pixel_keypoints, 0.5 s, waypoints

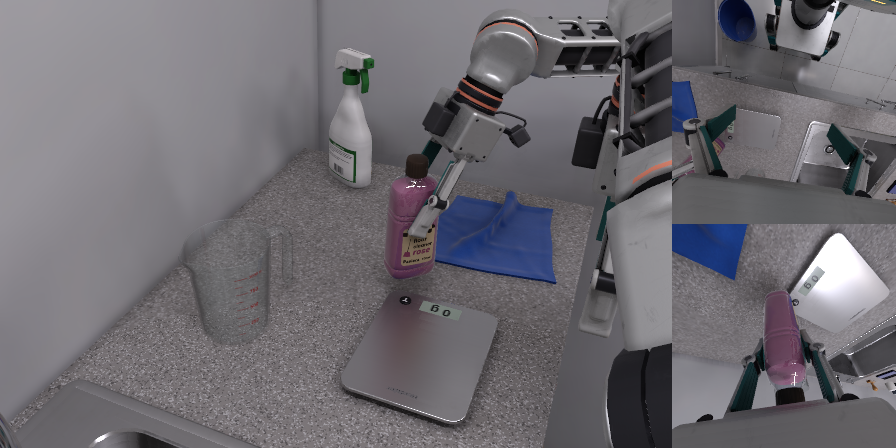R 111 -14 956, -43 83 37, 33 52 -78, 51. L 259 57 640, 0 84 55, -40 50 -77, 144. Camera 660, 0 -84 -55

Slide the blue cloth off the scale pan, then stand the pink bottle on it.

R625444385570551375601587383 L793425499755664499770521499
